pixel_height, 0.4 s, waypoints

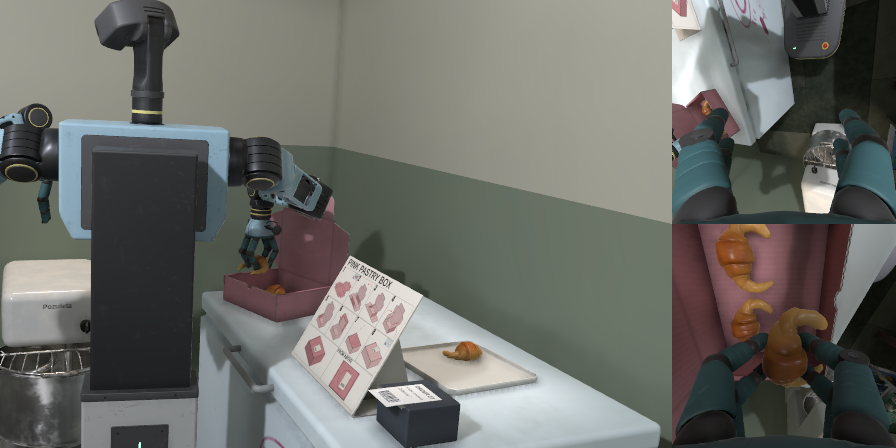R -193 495 2088, 0 100 0, -74 0 -68, 27, tips 19 -21 131, 19 22 131, -19 21 132, -19 -22 131. L -610 303 1743, 38 92 8, -90 39 -20, 112, tips 19 66 131, 19 -66 131, -19 -66 131, -19 66 131. Base. Camera 612, 1 17 99, 100 -6 0

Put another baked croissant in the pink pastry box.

R257279068500500500497t500502499i500498499m500498500r500502500 L071206308t500500500i500501500m500501500r500500500 B500500500
